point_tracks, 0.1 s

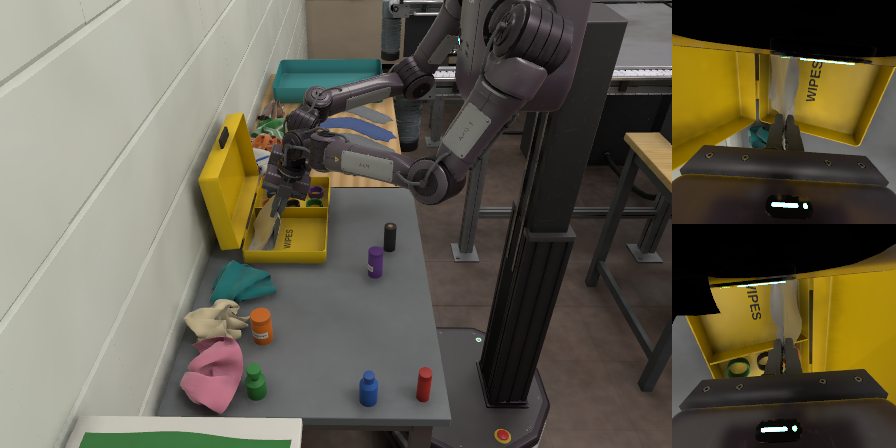R -149 -90 1456, -33 76 56, -95 -28 -17, 4. L -153 -29 1374, -33 76 56, 94 28 17, 4. Base. Camera 905, -2 -81 -59
0: (292.4, 152.8, 1.389)
1: (284.1, 191.1, 1.458)
2: (275.7, 188.5, 1.454)
10: (288.4, 173.5, 1.307)
11: (279.7, 213.0, 1.376)
12: (270.7, 210.4, 1.372)
base: (0.000, 0.000, 0.000)

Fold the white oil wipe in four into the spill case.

0: (296.1, 154.4, 1.392)
1: (288.8, 192.8, 1.461)
2: (279.9, 190.3, 1.457)
10: (292.0, 174.7, 1.309)
11: (283.6, 214.2, 1.378)
12: (276.0, 212.1, 1.375)
